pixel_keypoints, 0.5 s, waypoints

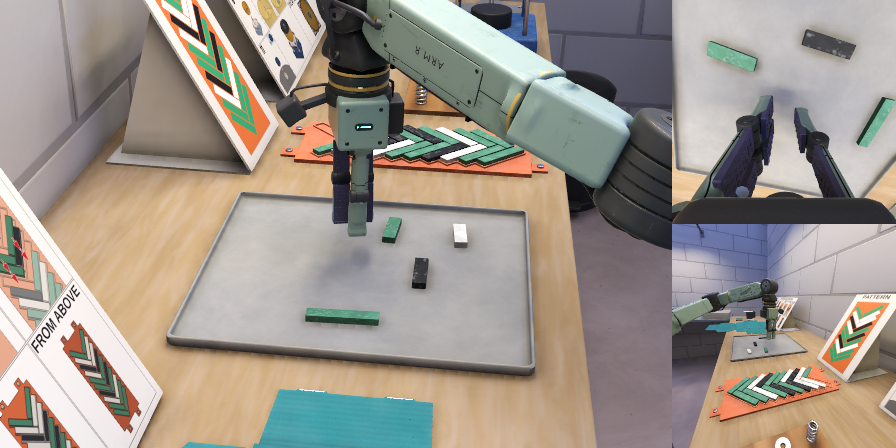R 21 -11 1160, -2 89 46, 13 46 -88, 21. Base. Camera 586, 1 -89 -46

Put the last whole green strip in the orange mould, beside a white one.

R542429402539575408538606405
